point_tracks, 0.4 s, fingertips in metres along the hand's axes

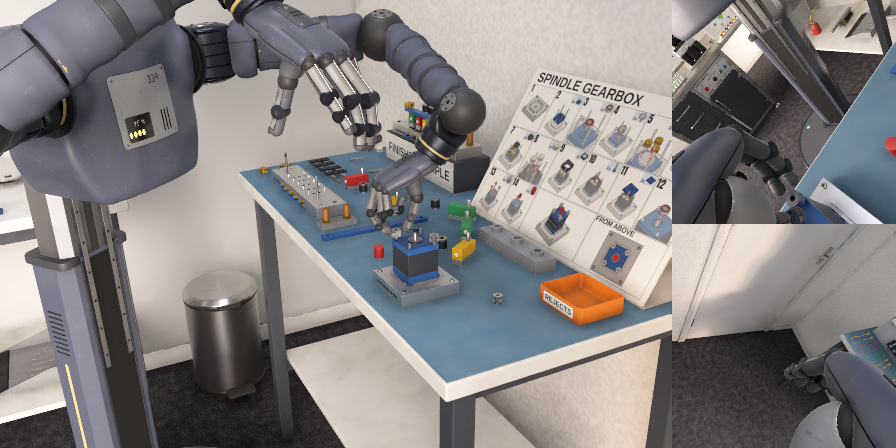R -15 -100 747, 5 92 38, 87 14 -47, 96, tips 15 -12 123, 21 106 124, 4 106 125, -13 107 122, -28 104 102. L 103 1 1190, 4 93 37, 100 -3 -4, 17, tips 15 -31 124, 24 -63 125, 6 -62 125, -10 -40 66, -21 -39 59. Base. Camera 575, -5 -92 -38
0: (314.0, 12.2, 0.702)
1: (276.1, 124.6, 0.775)
2: (369.8, 133.4, 0.720)
3 thumb: (0.015, -0.012, 0.123)
4 index: (0.021, 0.106, 0.124)
5 middle: (0.004, 0.106, 0.125)
6 ring: (-0.013, 0.107, 0.122)
7 little: (-0.028, 0.104, 0.102)
10: (394.7, 155.7, 1.145)
11: (406.4, 223.3, 1.189)
12: (384.5, 224.0, 1.191)
13 thumb: (0.015, -0.031, 0.124)
14 index: (0.024, -0.063, 0.125)
15 middle: (0.006, -0.062, 0.125)
16 ring: (-0.010, -0.040, 0.066)
17 little: (-0.021, -0.039, 0.059)
base: (0.000, 0.000, 0.000)

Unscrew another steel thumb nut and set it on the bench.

0: (313.7, 12.4, 0.702)
1: (275.8, 124.8, 0.775)
2: (369.5, 133.6, 0.720)
10: (394.1, 158.2, 1.146)
11: (403.2, 228.8, 1.178)
12: (387.6, 223.0, 1.204)
